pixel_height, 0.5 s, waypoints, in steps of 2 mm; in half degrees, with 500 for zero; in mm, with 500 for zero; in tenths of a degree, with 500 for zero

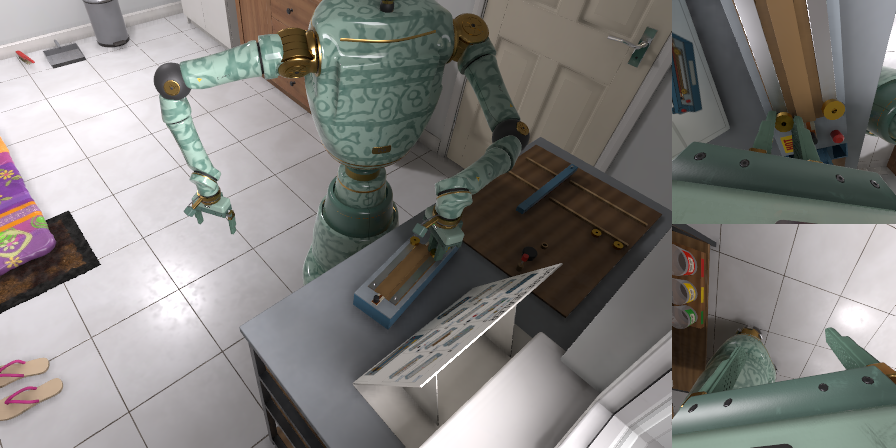R -355 1116 1016, 0 100 0, -94 0 34, 110. L 290 921 761, -1 100 0, -35 0 94, 23. Base. Camera 1798, 2 73 68, 100 -3 0

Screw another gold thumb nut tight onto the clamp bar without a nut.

R216224341 L435251439499636499477 B500500500
